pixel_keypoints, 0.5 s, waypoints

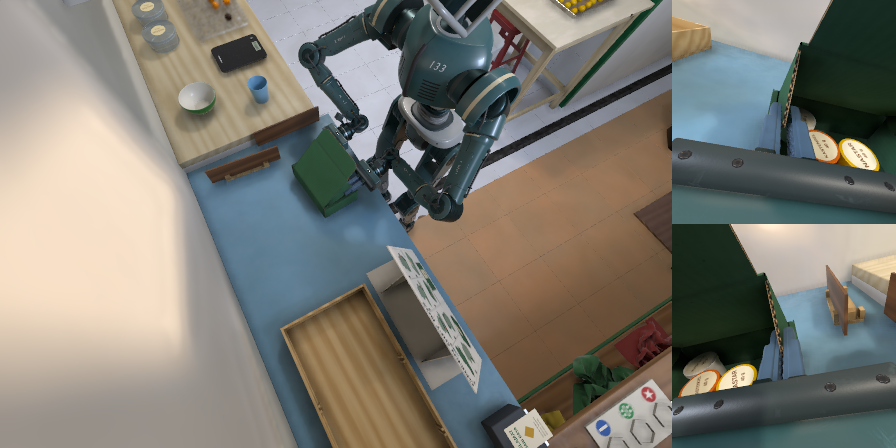R -82 -279 1221, -83 54 -12, -54 -77 33, 2. L 35 -123 1162, -82 57 -7, -56 -77 30, 9. Base. Camera 1129, 0 -37 -93

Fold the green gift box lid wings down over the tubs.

R504367501479393505477390502 L539419499509440502515452499 B500500500
